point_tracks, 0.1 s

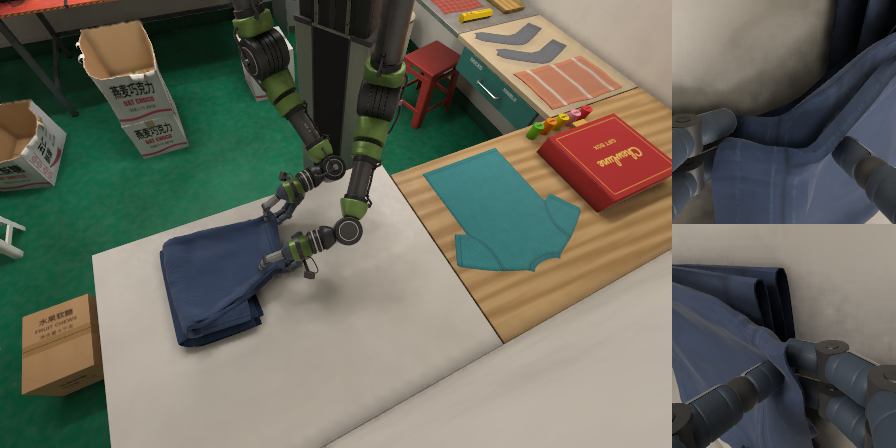R -198 -14 936, -64 69 34, 58 14 80, 0, tips 0 -8 142, 12 7 144, -12 7 144. L -173 119 873, -70 48 54, -64 -8 -76, 56, tips 0 37 146, 12 -36 147, -12 -36 147. Base. Camera 865, 5 -50 -87
0: (292.4, 188.8, 0.895)
1: (266.1, 217.7, 0.928)
2: (271.2, 218.7, 0.944)
3: (0.000, -0.008, 0.142)
4: (0.012, 0.007, 0.144)
5: (-0.012, 0.007, 0.144)
10: (300.5, 247.0, 0.809)
11: (261.8, 266.0, 0.845)
12: (283.4, 265.4, 0.902)
13: (0.000, 0.037, 0.146)
14: (0.012, -0.036, 0.147)
15: (-0.012, -0.036, 0.147)
base: (0.000, 0.000, 0.000)

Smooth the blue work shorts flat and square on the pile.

0: (292.5, 188.8, 0.894)
1: (266.2, 217.6, 0.928)
2: (271.3, 218.6, 0.944)
3: (0.000, 0.013, 0.129)
4: (0.012, -0.011, 0.135)
5: (-0.012, -0.011, 0.135)
10: (300.0, 246.0, 0.804)
11: (262.4, 265.6, 0.846)
12: (286.8, 263.9, 0.905)
13: (0.000, 0.041, 0.146)
14: (0.012, -0.040, 0.147)
15: (-0.012, -0.040, 0.147)
